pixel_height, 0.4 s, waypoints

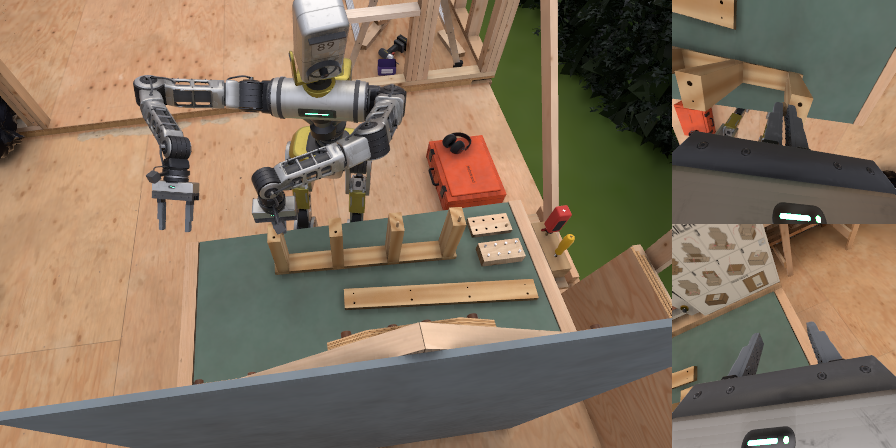R -471 975 599, -9 62 -78, -99 0 12, 62. L -194 1028 616, 2 100 -1, -100 2 -5, 6. Base. Camera 1317, -3 85 52, 100 4 0

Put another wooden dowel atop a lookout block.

R174225342 L270227286502497502494
